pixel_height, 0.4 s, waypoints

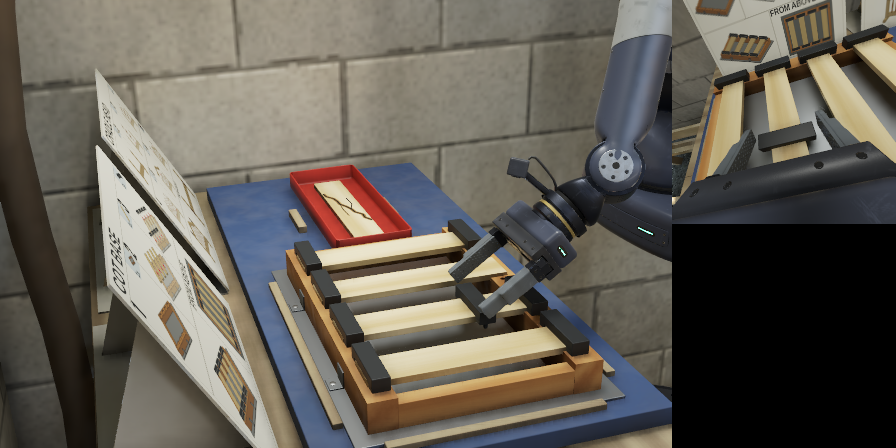R 155 520 997, -78 59 -21, -26 -1 96, 88. Base. Camera 617, -1 39 92, 100 4 0

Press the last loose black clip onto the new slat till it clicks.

R471296085500500500500 B500500500
